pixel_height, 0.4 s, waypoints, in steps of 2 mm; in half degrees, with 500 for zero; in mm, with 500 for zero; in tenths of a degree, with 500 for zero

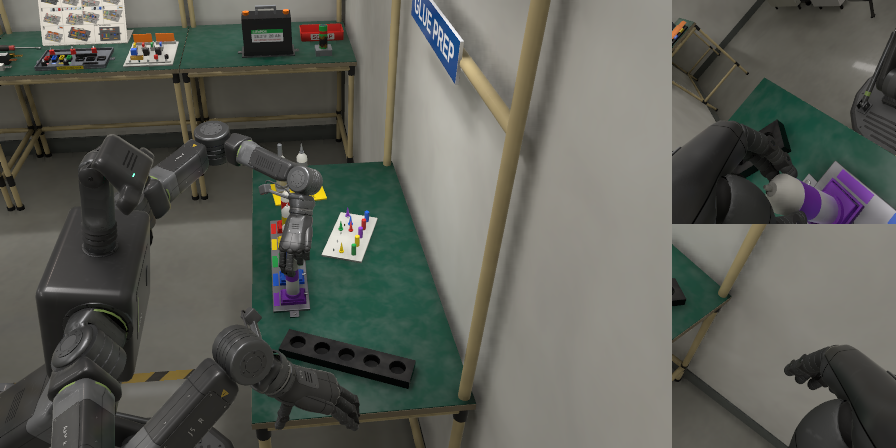R -35 875 637, 0 100 0, 98 0 20, 96, tips 15 -12 123, 21 106 124, 4 106 125, -13 107 122, -28 104 102. L -113 1028 1204, 1 100 0, 21 0 98, 27, tips 15 -25 124, 24 -67 125, 6 -67 125, -10 -43 56, -22 -42 51. Base. Camera 1898, 0 60 80, 100 0 0

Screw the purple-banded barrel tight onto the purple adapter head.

R314416511 L291266433501599501484t501473491i498513496m500513495r500500501l500500500 B500500500
